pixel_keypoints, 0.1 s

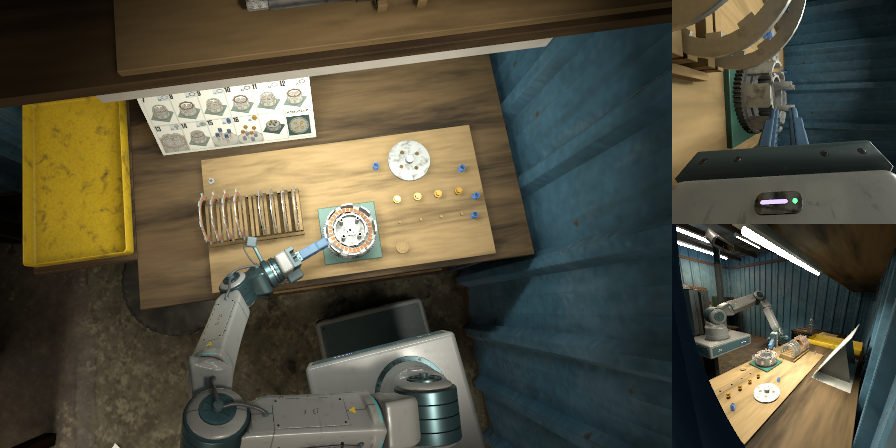R -33 49 1041, 84 -47 26, 14 -27 -95, 12. Base. Camera 1128, 0 -19 -98

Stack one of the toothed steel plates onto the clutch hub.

R439567490482533490483528490 B500500500
